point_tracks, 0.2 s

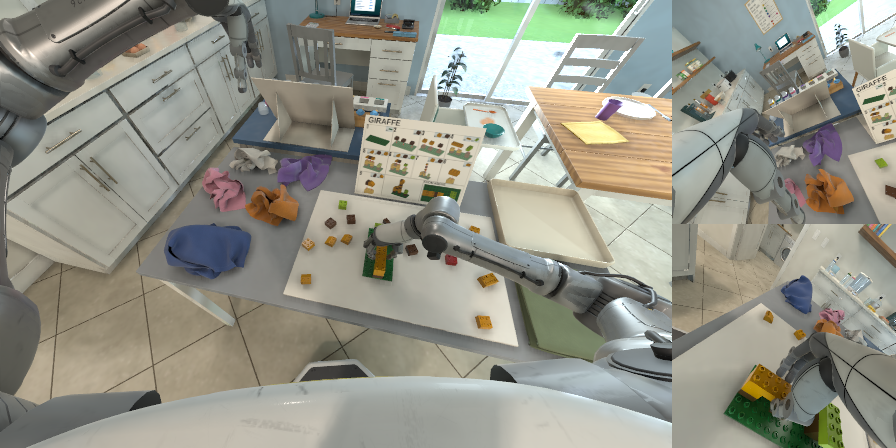R 141 97 730, 0 59 80, -98 -16 12, 32, tips 15 26 134, 26 75 135, 7 74 135, -11 47 60. L -180 -318 493, 0 60 80, 6 80 -59, 104, tips 9 10 133, 25 -112 135, 6 -113 135, -11 -113 131. Base. Camera 724, 0 -59 -80
0: (387.5, 232.6, 0.633)
1: (388.9, 255.8, 0.727)
2: (372.0, 252.8, 0.733)
3: (0.015, 0.026, 0.134)
4: (0.026, 0.075, 0.135)
5: (0.007, 0.074, 0.135)
6: (-0.011, 0.047, 0.060)
10: (228.4, -8.1, 0.397)
11: (244.2, 84.6, 0.456)
12: (253.4, 59.6, 0.530)
13: (0.009, 0.010, 0.133)
14: (0.025, -0.112, 0.135)
15: (0.006, -0.113, 0.135)
16: (-0.011, -0.113, 0.131)
base: (0.000, 0.000, 0.000)

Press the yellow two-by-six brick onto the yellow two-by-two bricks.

0: (386.7, 228.2, 0.621)
1: (390.8, 253.4, 0.713)
2: (368.8, 248.5, 0.723)
3: (0.014, 0.020, 0.134)
4: (0.025, 0.081, 0.135)
5: (0.007, 0.081, 0.135)
6: (-0.011, 0.046, 0.067)
10: (228.5, -7.8, 0.397)
11: (244.3, 84.7, 0.457)
12: (253.4, 59.8, 0.530)
